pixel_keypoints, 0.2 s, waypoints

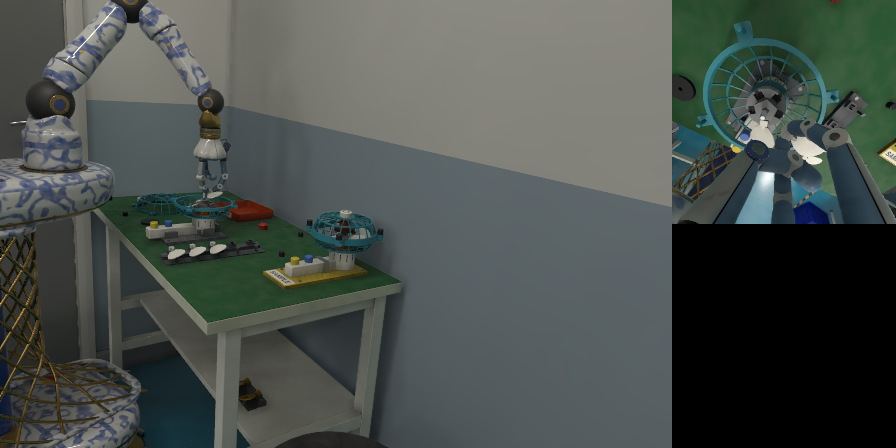R -377 -106 1564, -8 96 27, 64 26 -73, 19, tips 0 27 100, 13 6 147, -11 4 145. Base. Camera 509, 9 -96 -27

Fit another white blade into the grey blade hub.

R371388507368446504372448511t500501501i493499497m506500497 B500500500
